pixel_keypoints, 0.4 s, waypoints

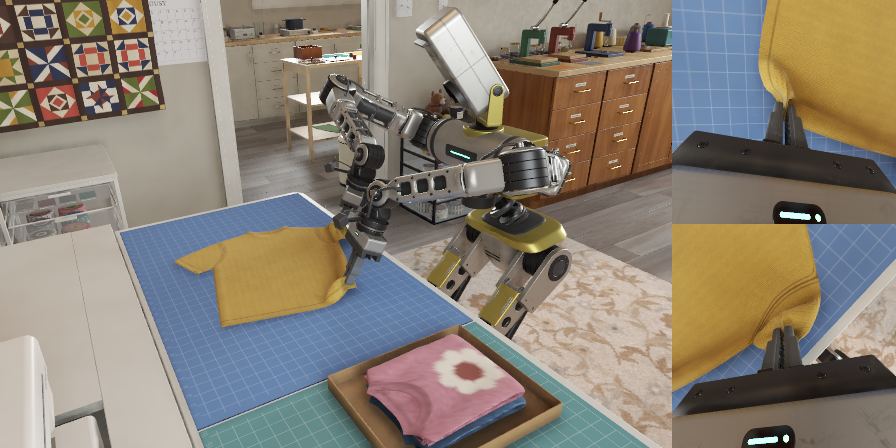R 11 -1 1399, -36 81 46, 15 -44 89, 3. L 30 121 1169, -35 89 28, -29 -39 87, 5. Base. Camera 1395, -3 -91 -42

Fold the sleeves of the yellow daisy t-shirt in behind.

R504422486492485488493481483 L520497486505566494509576489 B500500500
